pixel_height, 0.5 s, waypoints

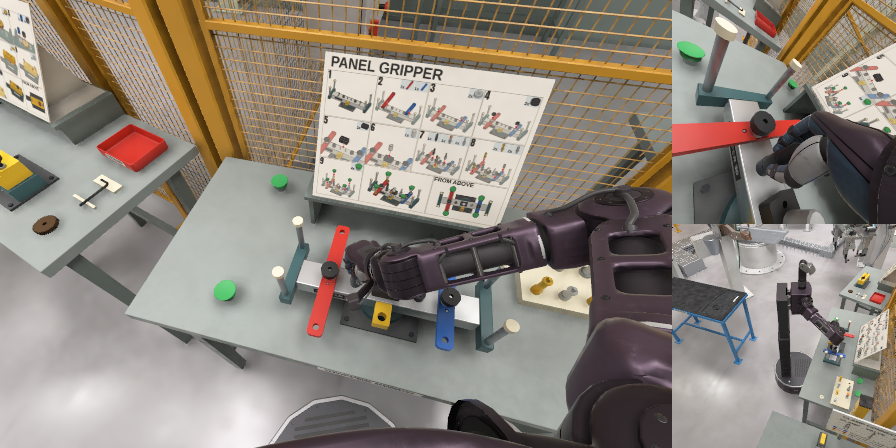R 41 584 285, -2 100 2, -44 -2 90, 14, tips 14 23 104, 20 50 106, 5 50 105, -9 36 47, -18 35 43. Base. Head -8 55. Camera 691, 0 82 57, 100 0 0

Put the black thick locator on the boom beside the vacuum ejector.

R355272106500500500512t500492500i500510500m500508500r500500500l500500500 B500500500 E501500
